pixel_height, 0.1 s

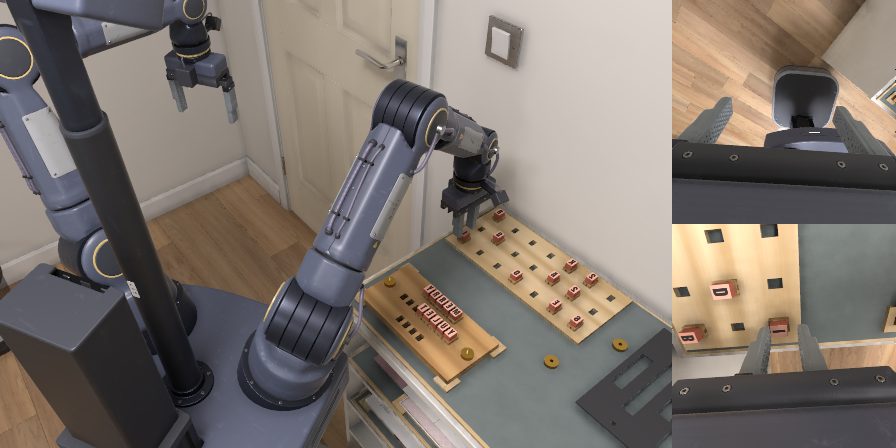R 229 921 955, 0 100 0, -81 0 -59, 29. L -293 652 1040, 0 100 0, 91 0 -41, 110. Base. Camera 984, -4 68 73, 100 5 0

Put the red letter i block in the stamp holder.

R465224061501500500500 L206109332 B500500500
